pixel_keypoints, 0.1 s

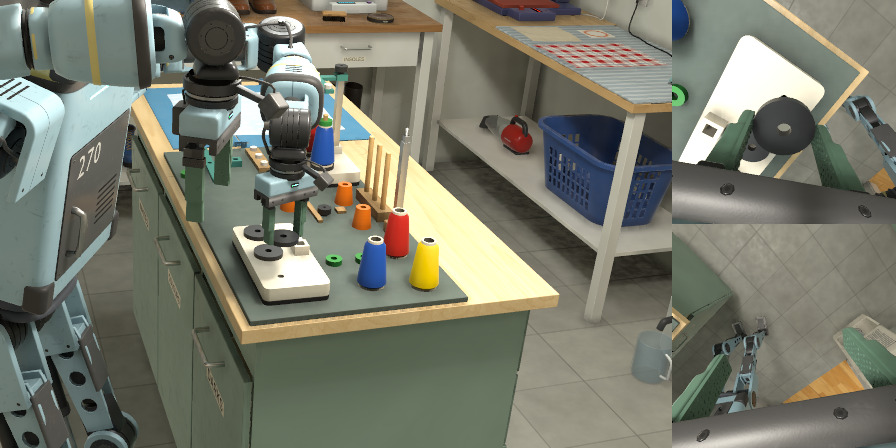R -160 -39 1244, -8 90 42, -17 41 -90, 110. L -97 17 1828, -8 90 43, -77 21 -60, 57. Base. Camera 936, 8 -90 -42

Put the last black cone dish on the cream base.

R376317500 L450454510431548511459536508 B500500500
